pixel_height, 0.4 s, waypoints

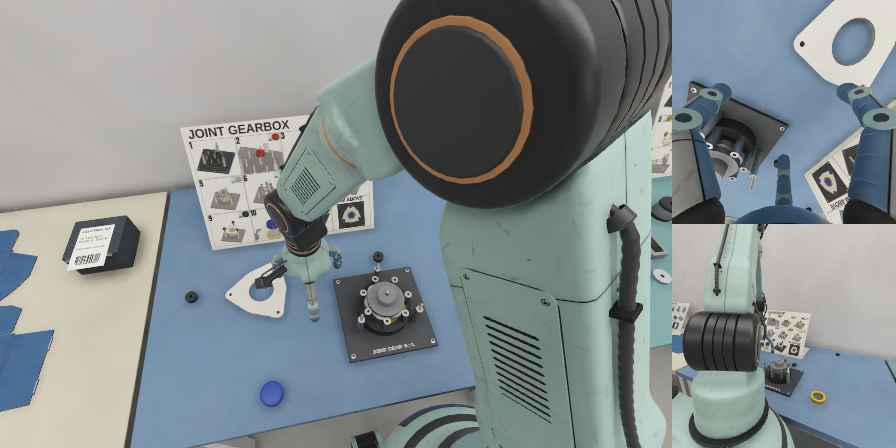R -53 611 304, 1 100 -1, -17 1 99, 127, tips 0 -71 146, 62 36 147, -62 35 147. Base. Camera 700, 0 80 60, 100 0 0

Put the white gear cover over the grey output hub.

R258284042500540501501t500500500i499500500m499500500 B500500500
